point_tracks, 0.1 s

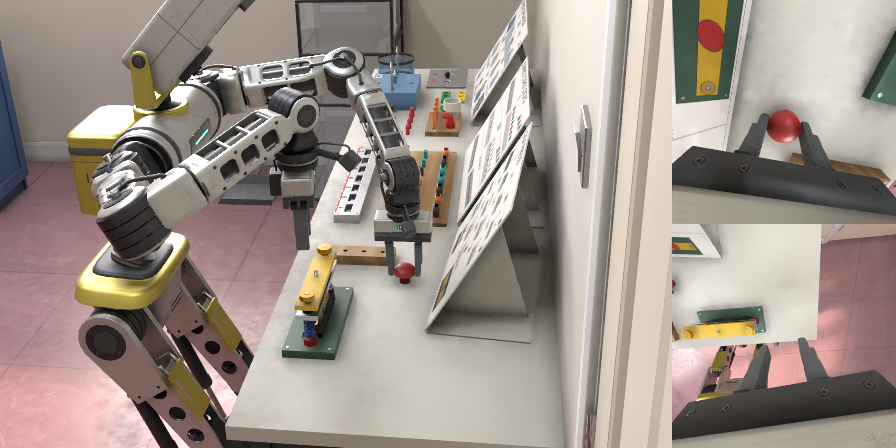R -52 18 1526, 5 89 45, -1 45 -89, 39. L 138 90 1940, 6 89 44, -99 -2 17, 42. Base. Camera 986, -5 -89 -45
0: (297.0, 164.5, 1.473)
1: (303.2, 225.9, 1.552)
2: (301.6, 242.9, 1.499)
10: (402.1, 214.4, 1.887)
11: (388.2, 267.3, 1.946)
12: (419.1, 268.3, 1.935)
base: (0.000, 0.000, 0.000)

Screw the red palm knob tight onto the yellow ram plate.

10: (402.1, 213.0, 1.886)
11: (390.6, 266.1, 1.944)
12: (416.6, 266.9, 1.935)
